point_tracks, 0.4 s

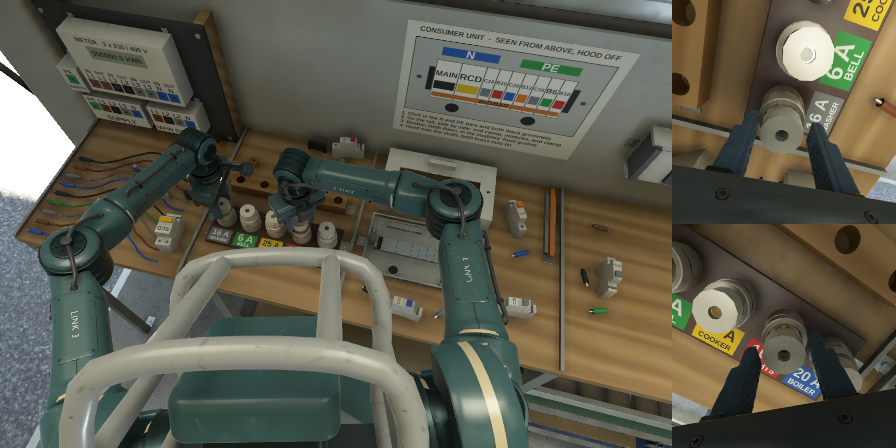R -83 -7 1008, -1 46 89, 86 -44 25, 44. L -268 -44 1038, 1 51 86, -19 85 -50, 44. Base. Camera 943, -1 -51 -86
0: (295.3, 192.4, 0.901)
1: (286.2, 226.3, 1.000)
2: (311.1, 213.9, 1.016)
10: (207.4, 173.1, 0.935)
11: (216.4, 215.5, 1.022)
12: (225.0, 192.9, 1.054)
base: (0.000, 0.000, 0.000)

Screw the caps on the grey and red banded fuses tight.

0: (293.7, 190.5, 0.905)
1: (294.5, 223.3, 1.005)
2: (302.8, 217.3, 1.013)
10: (207.2, 172.9, 0.935)
11: (227.9, 212.7, 1.026)
12: (213.5, 195.0, 1.051)
